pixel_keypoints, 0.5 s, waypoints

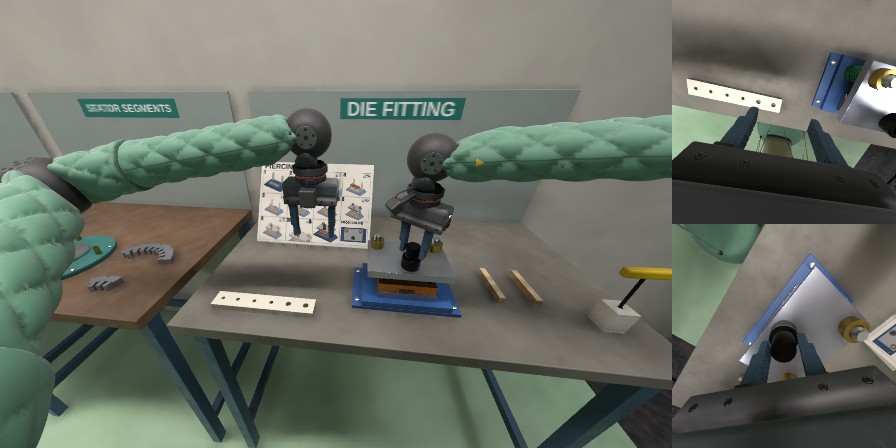R 178 59 517, 1 86 50, -72 -34 60, 37. L -51 15 519, 0 87 49, 99 5 -10, 70. Base. Camera 472, 0 -87 -49

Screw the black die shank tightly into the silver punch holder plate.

R585466500585532551564540451 L474433501496510501458506500 B500500500
